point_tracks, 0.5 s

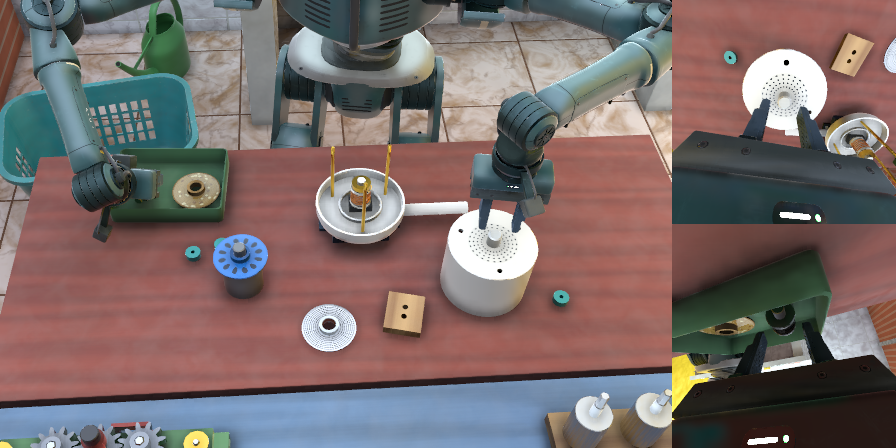R -349 -82 1348, 6 -13 99, -100 -8 5, 51. L 250 -4 1147, 0 63 78, -99 -9 7, 39. Base. Camera 1053, 1 -62 -78
0: (117.3, 182.2, 1.230)
1: (160.1, 179.0, 1.347)
2: (121.5, 175.8, 1.350)
10: (513.4, 166.5, 1.053)
11: (479.3, 218.7, 1.149)
12: (518.1, 222.3, 1.145)
base: (0.000, 0.000, 0.000)

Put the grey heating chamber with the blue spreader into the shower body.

0: (130.1, 161.7, 1.157)
1: (169.1, 170.6, 1.276)
2: (136.7, 167.9, 1.279)
10: (507.2, 181.7, 1.086)
11: (474.7, 231.2, 1.181)
12: (512.3, 234.8, 1.177)
